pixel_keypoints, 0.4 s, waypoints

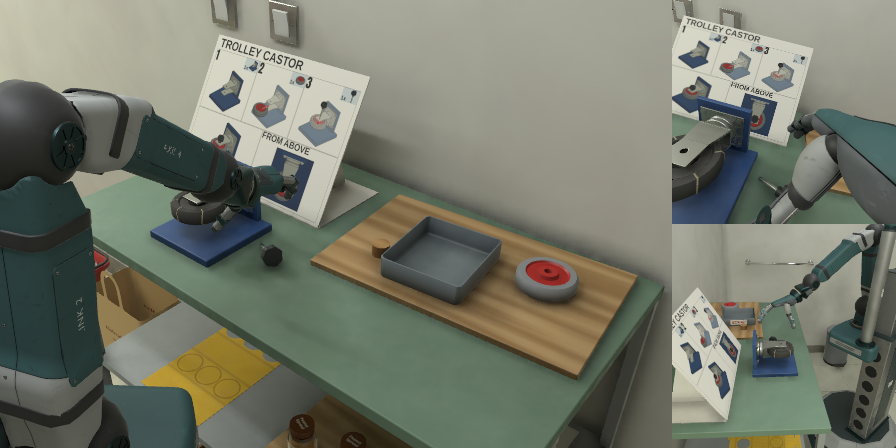R -141 -27 1153, -24 50 84, 74 -46 48, 96, tips 15 -26 116, 21 115 119, 4 115 120. Base. Camera 1550, 1 -85 -52

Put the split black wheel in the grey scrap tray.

R401373514378482497418423510t502504502i500500501m500500500 B500500500
